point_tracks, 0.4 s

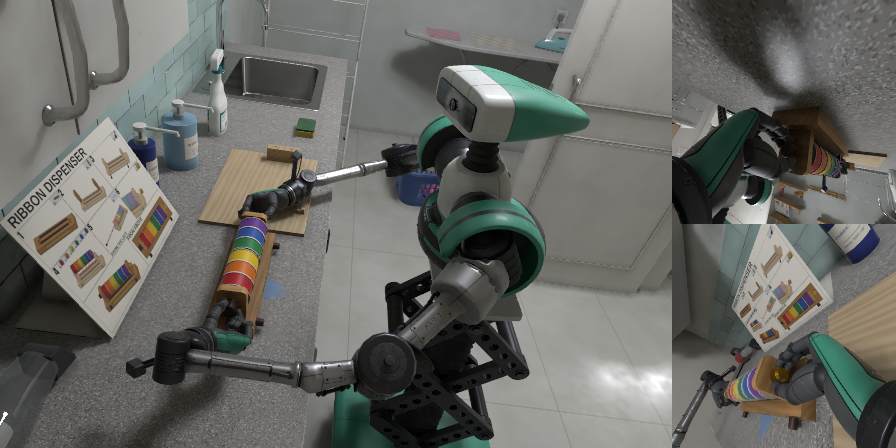R -198 -13 1231, -4 59 -81, -100 -3 3, 20, tips 15 28 125, 24 63 126, 6 64 126, -10 40 66, -21 39 60. L -211 171 978, 4 -59 81, -46 -73 -51, 19, tips 15 -29 125, 24 -63 126, 6 -63 126, -10 -40 66, -21 -39 59. Base. Camera 1725, 13 -80 -59
0: (262.7, 191.5, 1.328)
1: (263.3, 217.9, 1.231)
2: (247.1, 217.5, 1.232)
3: (0.015, 0.028, 0.125)
4: (0.024, 0.063, 0.126)
5: (0.006, 0.064, 0.126)
6: (-0.010, 0.040, 0.066)
7: (-0.021, 0.039, 0.060)
10: (213.6, 359.7, 0.881)
11: (222.1, 303.8, 0.968)
12: (233.4, 316.3, 0.988)
13: (0.015, -0.029, 0.125)
14: (0.024, -0.063, 0.126)
15: (0.006, -0.063, 0.126)
16: (-0.010, -0.040, 0.066)
17: (-0.021, -0.039, 0.059)
base: (0.000, 0.000, 0.000)

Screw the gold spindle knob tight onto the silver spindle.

0: (262.7, 191.8, 1.327)
1: (259.6, 217.2, 1.228)
2: (250.8, 218.5, 1.231)
3: (0.017, 0.051, 0.117)
4: (0.022, 0.051, 0.122)
5: (0.006, 0.054, 0.121)
6: (-0.010, 0.040, 0.061)
7: (-0.021, 0.039, 0.057)
10: (213.6, 359.4, 0.880)
11: (225.6, 306.1, 0.971)
12: (230.2, 313.4, 0.983)
13: (0.017, -0.046, 0.119)
14: (0.022, -0.054, 0.122)
15: (0.006, -0.057, 0.122)
16: (-0.010, -0.040, 0.061)
17: (-0.020, -0.039, 0.055)
